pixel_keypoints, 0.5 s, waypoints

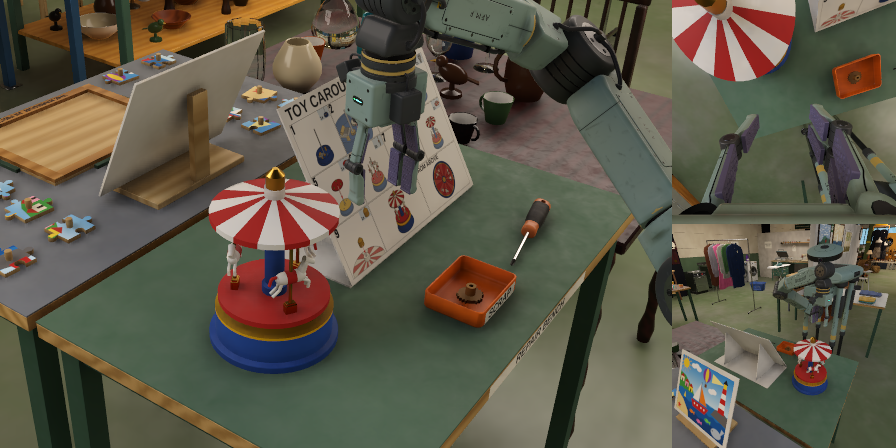R 55 -51 1136, -3 86 51, 80 -28 53, 60. Base. Camera 835, 4 -85 -52

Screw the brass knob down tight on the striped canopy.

done
